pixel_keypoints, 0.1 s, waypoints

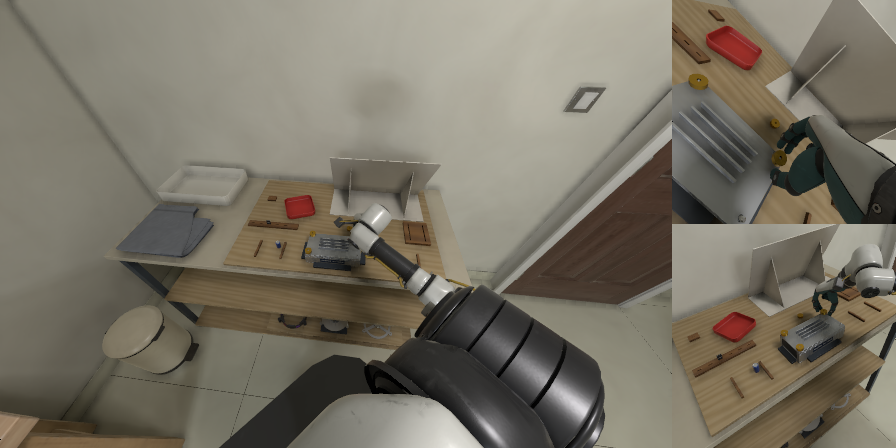R 86 47 843, -1 70 72, -9 -72 69, 31, tips 15 24 124, 24 70 125, 6 69 125, -10 40 66, -21 39 59. Base. Head -39 45. Camera 719, 0 -70 -72

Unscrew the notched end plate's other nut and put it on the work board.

R524482502520523507523512496t500500500i500500500m500500500r500500500l500500500 B500500500 E502500
